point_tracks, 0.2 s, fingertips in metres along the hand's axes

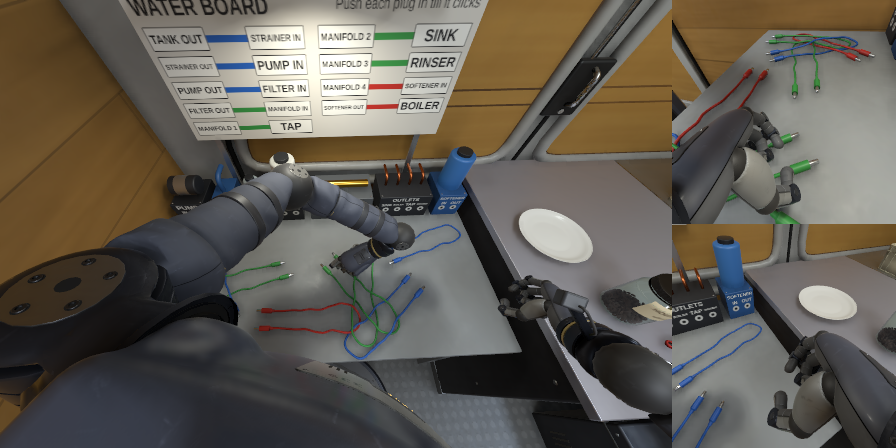R 373 159 498, -35 21 91, 72 -57 40, 14, tips 17 26 107, 17 67 107, 6 44 74, -10 40 66, -22 39 60. L 17 109 727, -31 19 93, 78 -50 36, 14, tips 17 -26 106, 18 -67 107, 6 -43 74, -10 -40 66, -22 -39 59. Base. Head 25 54. Camera 701, 0 -58 -81
0: (574.4, 300.3, 0.389)
1: (499.7, 300.1, 0.492)
2: (506.1, 289.4, 0.505)
3 thumb: (0.017, 0.026, 0.107)
4 index: (0.017, 0.067, 0.107)
5 middle: (0.006, 0.044, 0.074)
6 ring: (-0.010, 0.040, 0.066)
7 little: (-0.022, 0.039, 0.060)
10: (354.9, 254.4, 0.616)
11: (344.3, 253.6, 0.733)
12: (336.2, 259.5, 0.721)
13 thumb: (0.017, -0.026, 0.106)
14 index: (0.018, -0.067, 0.107)
15 middle: (0.006, -0.043, 0.074)
16 ring: (-0.010, -0.040, 0.066)
17 little: (-0.022, -0.039, 0.059)
base: (0.000, 0.000, 0.000)
head: (0.434, 0.948)

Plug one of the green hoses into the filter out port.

0: (574.5, 300.4, 0.389)
1: (499.8, 300.1, 0.492)
2: (506.1, 289.5, 0.505)
3 thumb: (0.017, 0.026, 0.106)
4 index: (0.017, 0.067, 0.108)
5 middle: (0.006, 0.044, 0.075)
7 little: (-0.021, 0.039, 0.060)
10: (352.0, 256.1, 0.639)
11: (342.4, 255.0, 0.757)
12: (334.5, 260.6, 0.745)
14 index: (0.017, -0.067, 0.107)
17 little: (-0.021, -0.040, 0.059)
head: (0.431, 0.947)
